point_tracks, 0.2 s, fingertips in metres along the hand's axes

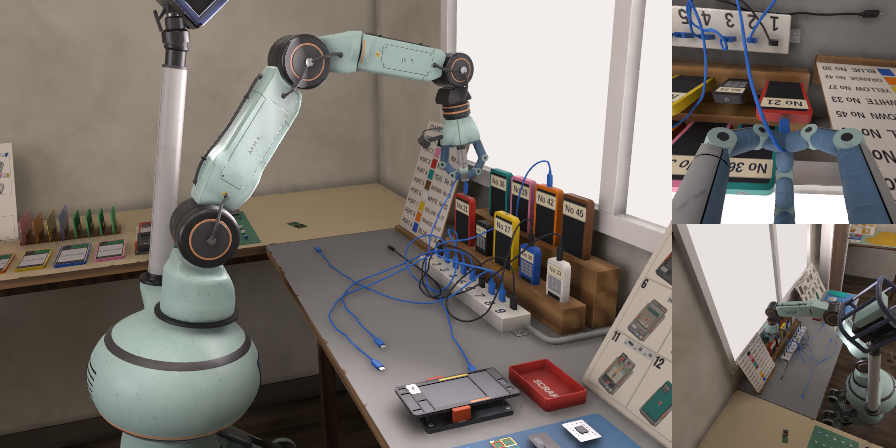R 296 -99 1398, 19 93 33, 16 -36 92, 0, tips 0 -5 131, 5 5 131, -9 6 131. Base. Camera 515, -4 -96 -29
0: (457.8, 128.4, 1.359)
1: (464.7, 180.9, 1.389)
2: (464.4, 178.4, 1.408)
3 thumb: (0.000, -0.005, 0.131)
4 index: (0.005, 0.005, 0.131)
5 middle: (-0.009, 0.006, 0.131)
base: (0.000, 0.000, 0.000)

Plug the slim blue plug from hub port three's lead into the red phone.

0: (457.2, 131.2, 1.360)
1: (463.9, 183.7, 1.389)
2: (463.6, 181.1, 1.408)
3 thumb: (0.000, 0.000, 0.128)
4 index: (-0.001, 0.000, 0.127)
5 middle: (-0.003, 0.002, 0.127)
